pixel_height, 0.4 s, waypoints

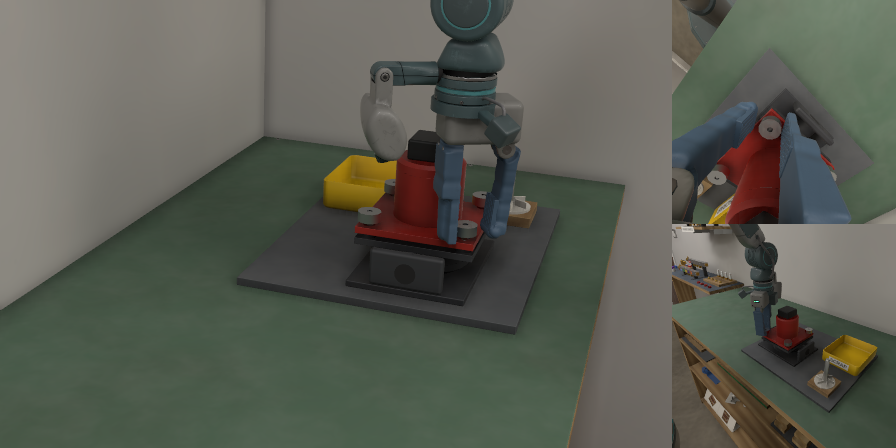R 145 401 1036, 0 100 0, -98 0 -18, 34. Camera 488, 1 36 93, 100 -4 0

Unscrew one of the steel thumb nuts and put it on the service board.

R454226088501531500466
